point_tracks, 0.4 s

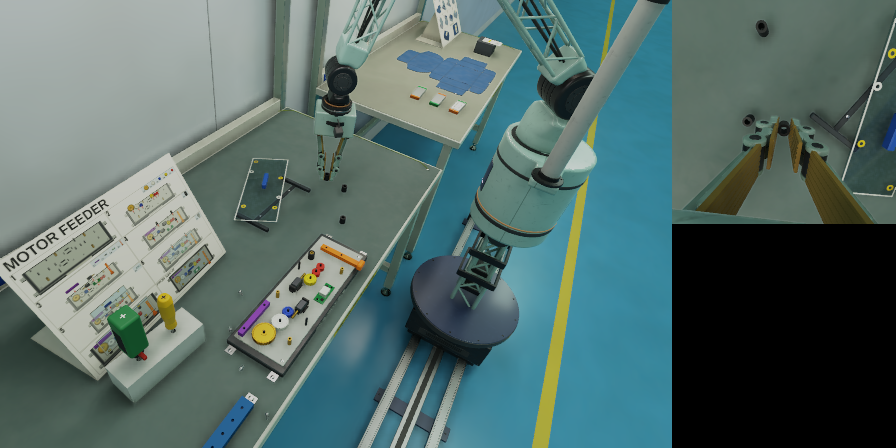R -29 -173 1390, -13 71 69, -99 -8 -9, 17. Base. Camera 1705, 13 -72 -68
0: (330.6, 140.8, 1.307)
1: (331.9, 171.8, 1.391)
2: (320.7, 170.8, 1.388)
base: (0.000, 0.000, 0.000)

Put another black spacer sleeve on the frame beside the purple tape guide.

0: (322.1, 158.2, 1.225)
1: (323.2, 190.3, 1.309)
2: (312.5, 189.3, 1.305)
